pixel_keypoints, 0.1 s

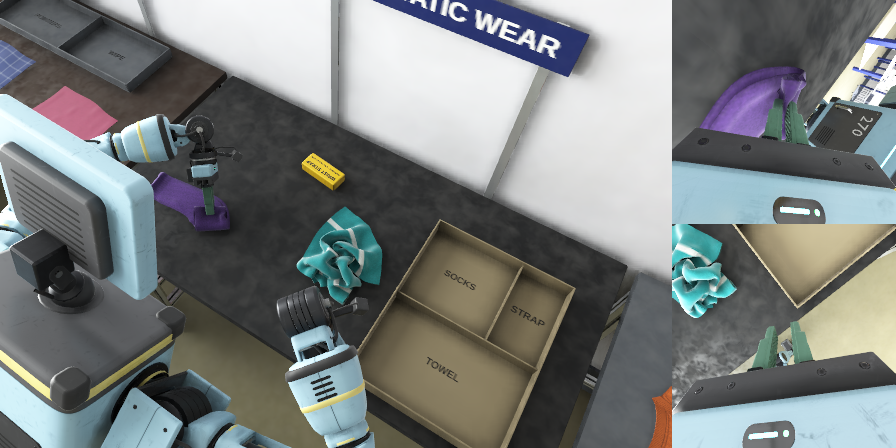R -8 227 1024, 21 41 89, 51 73 -46, 20. L -330 -38 1368, 7 97 23, 7 22 -97, 7. Base. Camera 1184, 0 -52 -85

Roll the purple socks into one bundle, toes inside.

R480649500 L370409508374479501375476508 B500500500
